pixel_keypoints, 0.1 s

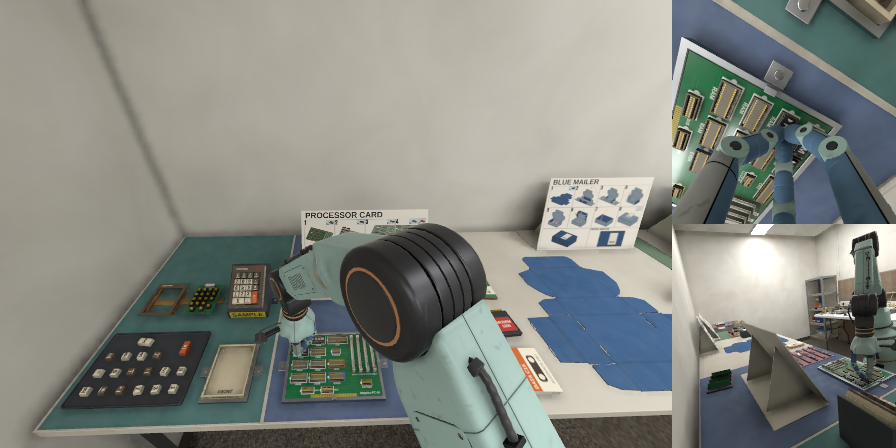R -96 331 674, 0 83 55, -2 -55 83, 0, tips 0 -7 148, 7 4 148, -7 4 148. Base. Camera 690, 0 -83 -56

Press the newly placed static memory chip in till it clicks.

R461643506t500506497i494496497m506497497 B500500500
